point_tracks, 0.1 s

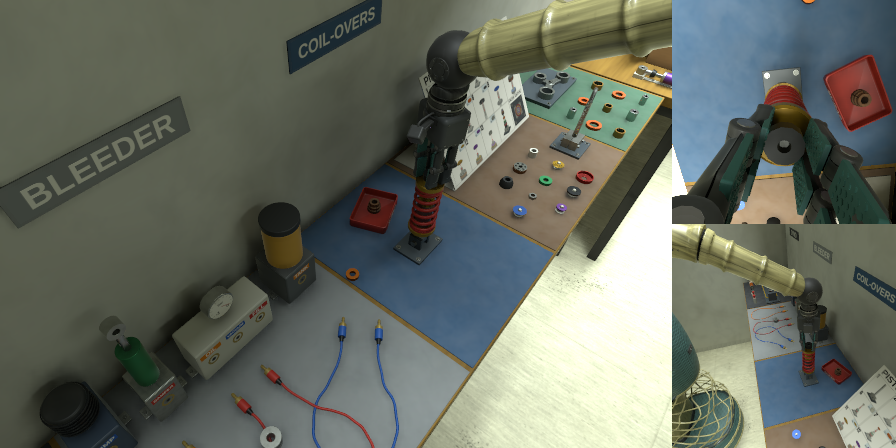R 187 -102 888, 1 67 74, -44 -67 60, 28. Camera 818, -1 -67 -74
0: (441.7, 118.5, 0.799)
1: (438.6, 177.9, 0.874)
2: (424.4, 163.0, 0.903)

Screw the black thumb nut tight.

0: (441.0, 119.1, 0.798)
1: (432.0, 174.2, 0.881)
2: (430.5, 167.2, 0.894)
